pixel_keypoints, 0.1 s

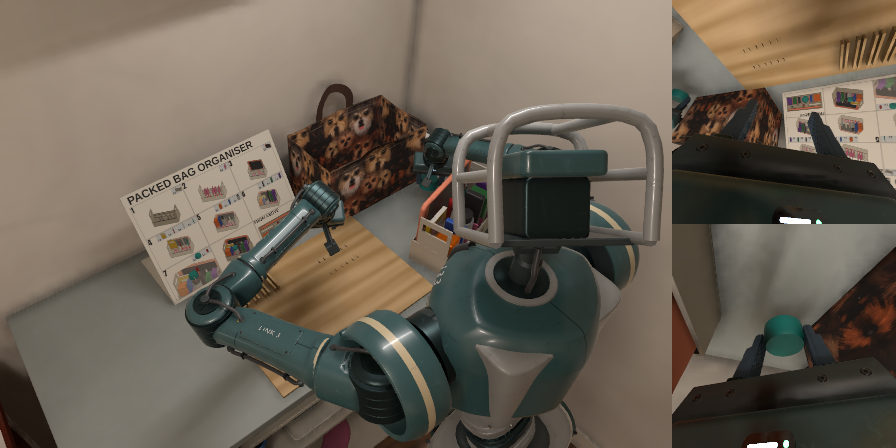R 279 -130 1582, 4 41 91, -99 -11 9, 52. L -47 5 1238, -8 25 97, -99 10 -10, 71. Base. Camera 1102, 1 -70 -72

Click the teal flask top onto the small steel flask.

R600391489605425490584422489 L482481500460505500498499500 B500500500
